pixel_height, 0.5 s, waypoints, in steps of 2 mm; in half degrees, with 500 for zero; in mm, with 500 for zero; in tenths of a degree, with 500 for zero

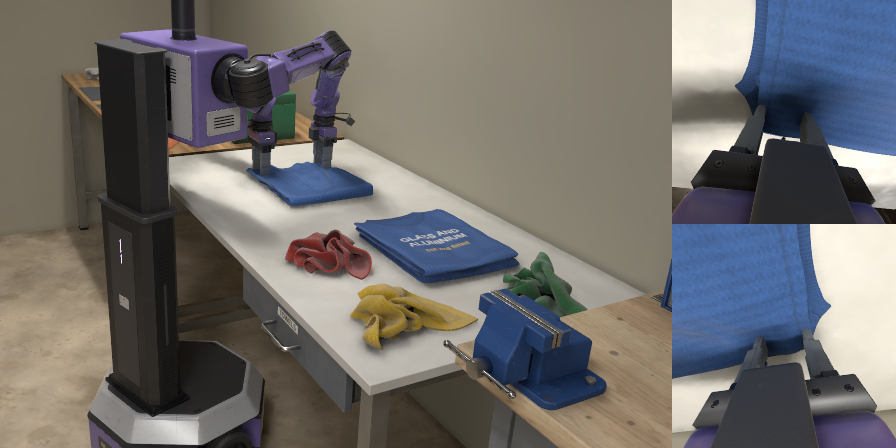R -11 718 2338, 0 100 0, -47 0 88, 52. L -198 717 2235, 0 100 1, 48 0 -88, 51. Base. Camera 1546, 2 37 93, 100 -5 0

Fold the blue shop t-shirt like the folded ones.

R321164409499499500500 L260170411499500500500 B500500500
